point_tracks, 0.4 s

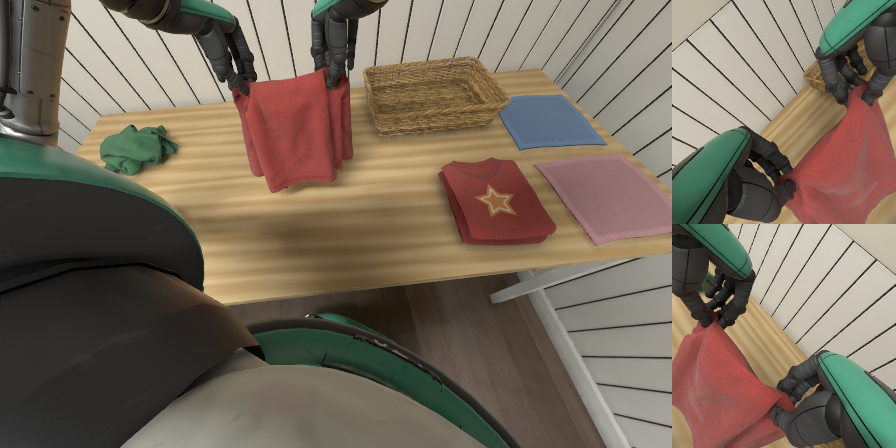R -9 -249 385, -5 50 87, -47 -78 42, 3, tips 17 42 123, 23 60 125, 4 59 126, -13 54 122, -28 54 109. L -156 -230 379, 12 48 87, -21 87 -45, 1, tips 17 -45 121, 21 -62 126, 4 -60 125, -13 -55 122, -27 -57 109. Base. Head 26 54. Camera 492, -5 -50 -87
0: (332.5, -23.2, 0.281)
1: (332.7, 81.5, 0.380)
2: (326.6, 74.9, 0.389)
3: (0.017, 0.042, 0.123)
4: (0.023, 0.060, 0.125)
5: (0.004, 0.059, 0.126)
6: (-0.013, 0.054, 0.122)
7: (-0.028, 0.054, 0.109)
10: (196.1, -11.8, 0.274)
11: (240.4, 90.6, 0.374)
12: (245.2, 83.3, 0.384)
13: (0.017, -0.045, 0.121)
14: (0.021, -0.062, 0.126)
15: (0.004, -0.060, 0.125)
16: (-0.013, -0.055, 0.122)
17: (-0.027, -0.057, 0.109)
base: (0.000, 0.000, 0.000)
head: (0.449, 0.948)

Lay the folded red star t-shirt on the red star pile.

0: (378.4, -33.6, 0.275)
1: (365.5, 73.1, 0.378)
2: (359.5, 66.7, 0.386)
3: (0.019, 0.070, 0.108)
4: (0.020, 0.041, 0.118)
5: (0.004, 0.048, 0.121)
6: (-0.013, 0.052, 0.121)
7: (-0.027, 0.055, 0.109)
10: (238.6, -23.0, 0.268)
11: (272.5, 81.7, 0.372)
12: (276.4, 73.9, 0.380)
13: (0.019, -0.069, 0.108)
14: (0.020, -0.041, 0.117)
15: (0.005, -0.052, 0.121)
16: (-0.013, -0.054, 0.122)
